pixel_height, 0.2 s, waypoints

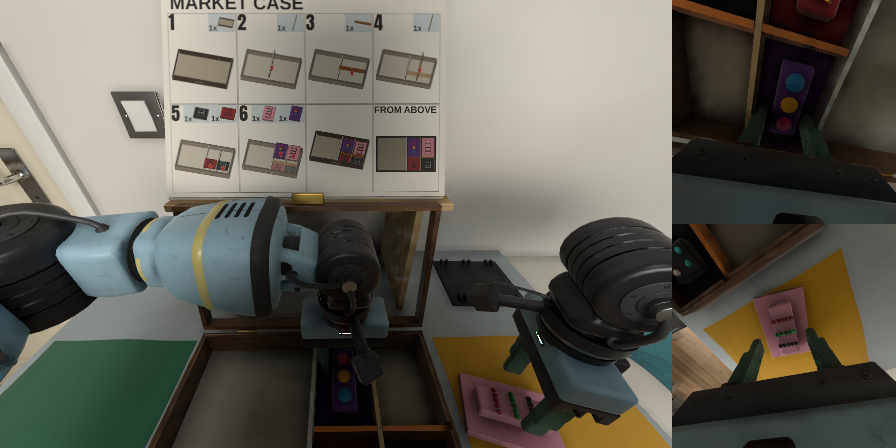R 240 349 152, -1 100 0, 26 0 97, 60. L 11 391 213, 0 100 -2, -100 0 -2, 45. Base. Head 0 32. Camera 421, 0 53 85, 100 0 0

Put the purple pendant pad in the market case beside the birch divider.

R521395064500500500500 L342361031 B500500500 E495503
